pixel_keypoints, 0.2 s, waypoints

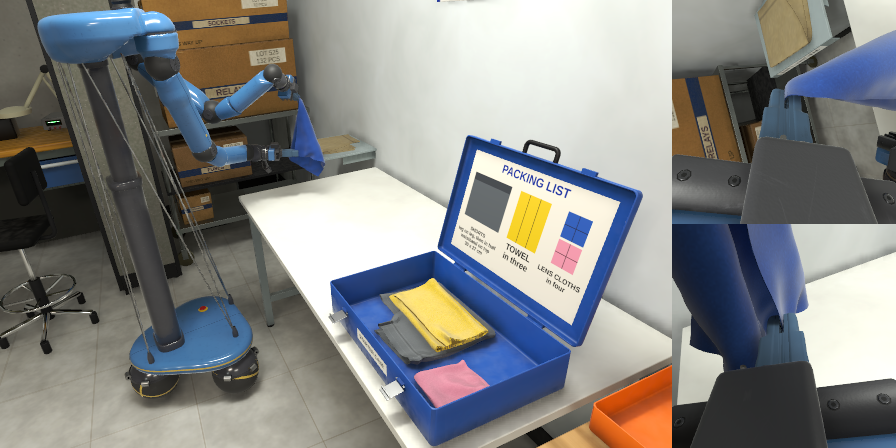R -185 -327 2134, 100 0 3, 3 42 -91, 2. L -176 -560 2048, 33 16 93, -15 98 -12, 2. Base. Camera 850, -7 -90 -43

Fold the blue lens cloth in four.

R432392492458393492458394497 L446292502458316500460305501 B500500500
